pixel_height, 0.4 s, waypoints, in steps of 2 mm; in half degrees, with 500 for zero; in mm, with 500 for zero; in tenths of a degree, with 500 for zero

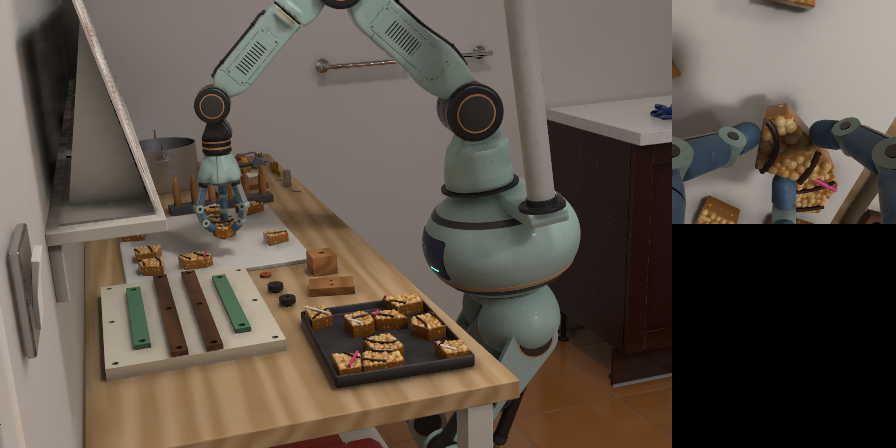R -264 490 1729, -1 100 0, 7 0 -100, 39, tips 0 -27 146, 25 14 147, -24 14 147. Base. Camera 1418, -2 28 96, 100 6 0

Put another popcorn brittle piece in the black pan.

R251233466500453500486t500503499i495497498m504497498 B500500500
